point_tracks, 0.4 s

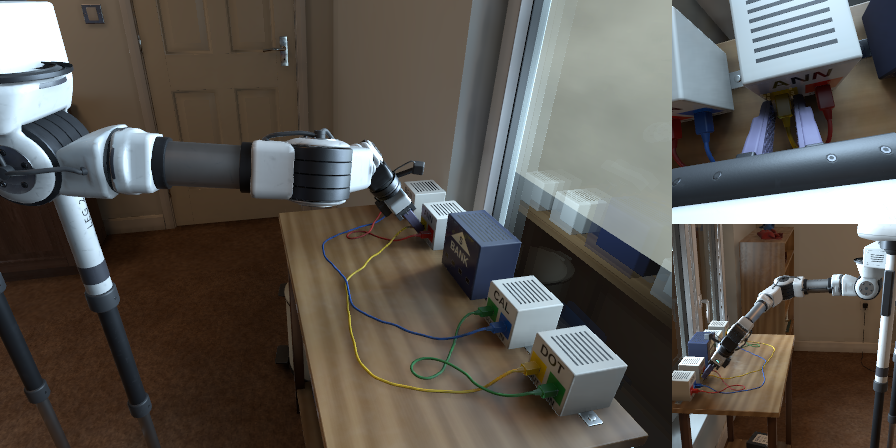R 194 1 1050, 60 64 49, 20 47 -86, 22. Base. Camera 538, 0 -88 -47
0: (388.6, 189.9, 0.992)
1: (412.4, 219.3, 1.068)
2: (418.6, 227.4, 1.032)
base: (0.000, 0.000, 0.000)

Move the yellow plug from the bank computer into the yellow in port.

0: (371.7, 164.8, 0.953)
1: (395.2, 193.8, 1.046)
2: (406.4, 208.4, 0.977)
